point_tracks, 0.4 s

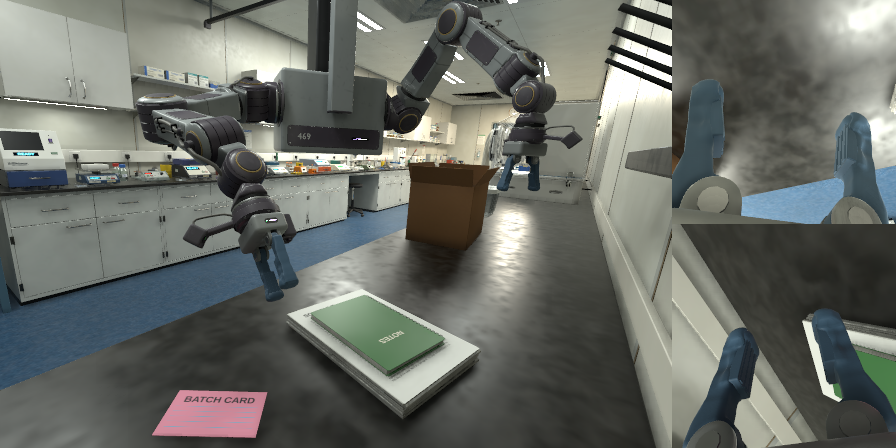R -75 80 430, 38 87 -33, -49 49 72, 36. L 396 -84 700, -4 97 23, -95 3 -31, 72. Base. Camera 356, 4 -97 -23
0: (252.4, 206.6, 0.470)
1: (286.7, 275.3, 0.410)
2: (271.4, 290.2, 0.450)
10: (527.7, 126.8, 0.673)
11: (501.1, 184.3, 0.686)
12: (533.9, 184.5, 0.715)
base: (0.000, 0.000, 0.000)

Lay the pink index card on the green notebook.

0: (208.6, 206.7, 0.407)
1: (237.4, 288.2, 0.344)
2: (226.3, 304.3, 0.385)
10: (527.8, 126.8, 0.673)
11: (501.2, 184.3, 0.686)
12: (533.9, 184.5, 0.715)
